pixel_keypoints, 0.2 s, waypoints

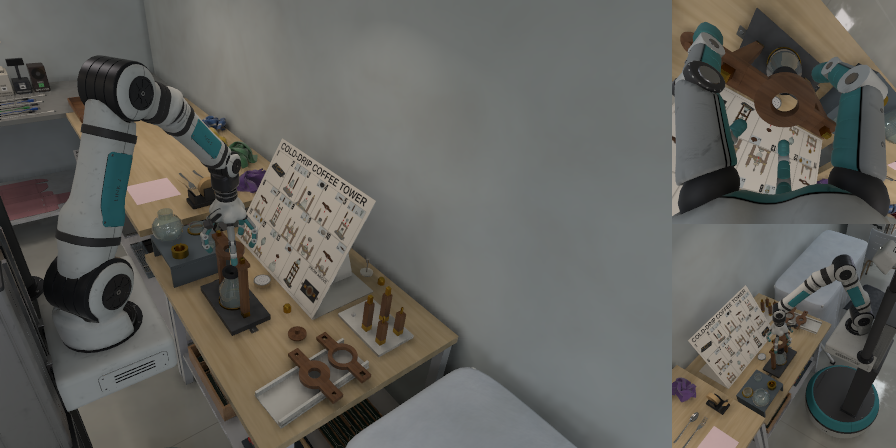R -308 52 1309, -7 84 54, -30 -53 79, 155, tips 0 -99 143, 58 -19 147, 57 78 144, -36 49 147, -58 -19 147. Base. Camera 1012, 6 -84 -54

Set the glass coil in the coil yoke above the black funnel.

R391464492398546489390493495t500500499i501500501m499500500r500500500l500500500 B500500500
